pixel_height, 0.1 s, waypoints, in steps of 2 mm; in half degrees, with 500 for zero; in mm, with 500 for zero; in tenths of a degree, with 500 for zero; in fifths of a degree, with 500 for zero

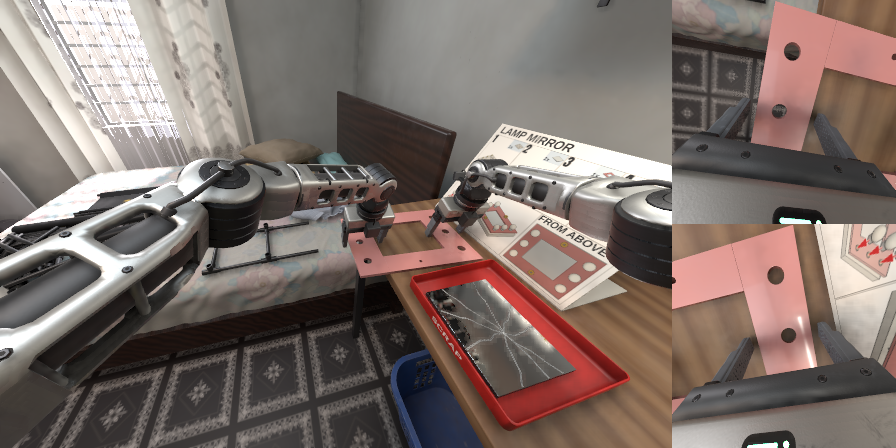R 316 392 518, -5 96 29, 98 0 19, 90. L 73 392 473, -5 95 29, 98 0 18, 90. Base. Head 6 36. Camera 1178, 0 58 81, 100 0 0

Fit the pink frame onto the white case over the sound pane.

R444229393500500500473 L362239393499500501474 B500500500 E500497
